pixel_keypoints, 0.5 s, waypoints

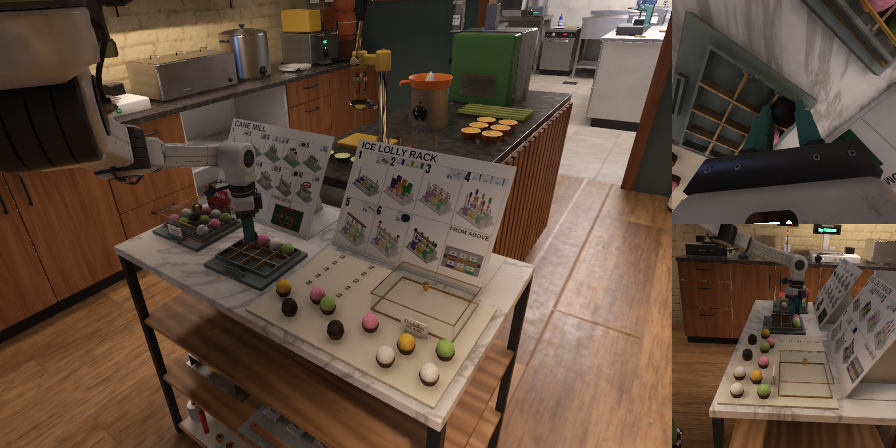R -240 27 1215, 5 88 47, -18 -46 87, 32. Base. Camera 1450, -4 -88 -47

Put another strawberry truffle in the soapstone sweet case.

R407453498413520493413503504 B500500500
